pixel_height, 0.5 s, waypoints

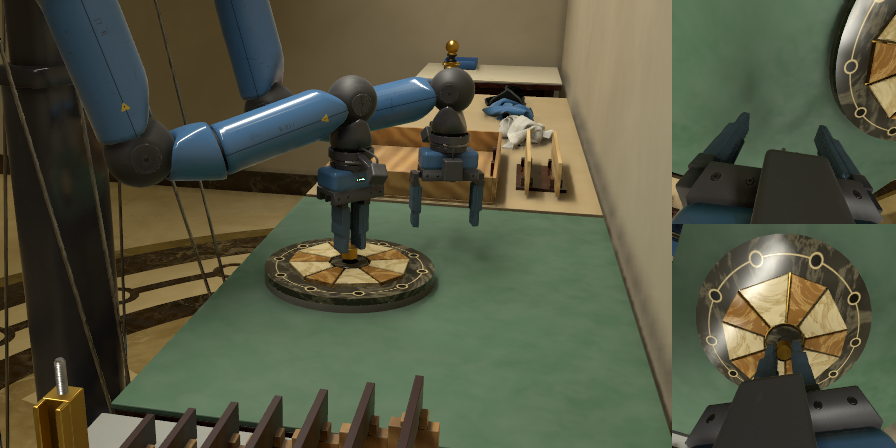R 26 425 1211, 0 100 0, 82 0 58, 23. L 194 430 1356, 0 100 0, -100 0 -9, 94. Base. Camera 487, 0 31 95, 100 -1 0

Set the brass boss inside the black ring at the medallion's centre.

R349248051500500500489 L443217057 B500500500
